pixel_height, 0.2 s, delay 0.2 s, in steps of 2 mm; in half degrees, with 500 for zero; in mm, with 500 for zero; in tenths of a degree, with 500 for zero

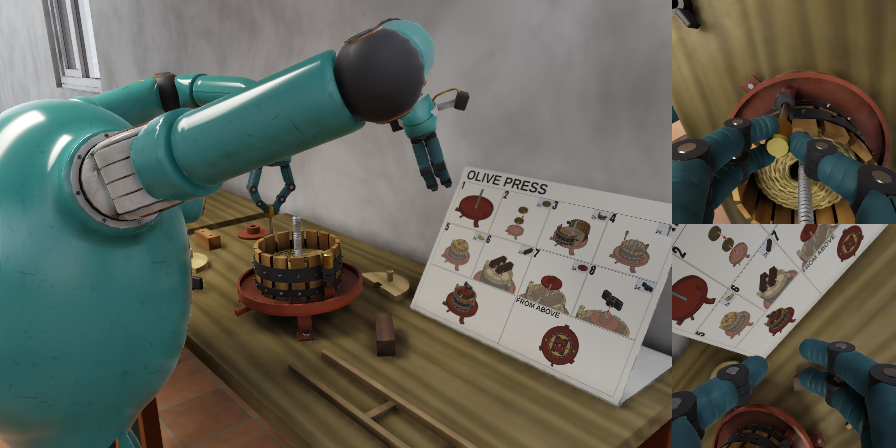R 166 216 949, 34 92 21, -12 26 -96, 22, tips 0 -20 145, 12 19 147, -12 18 146. L -153 330 1216, -6 100 -6, 93 8 35, 6, tips 0 11 145, 12 -11 146, -12 -13 146. Base. Camera 1338, -1 30 95, 100 3 0

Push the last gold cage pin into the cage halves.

R438174561500500500501t500500500i500500500m500500500 L266206503500500500494t500483491i500513494m500515494 B500500500
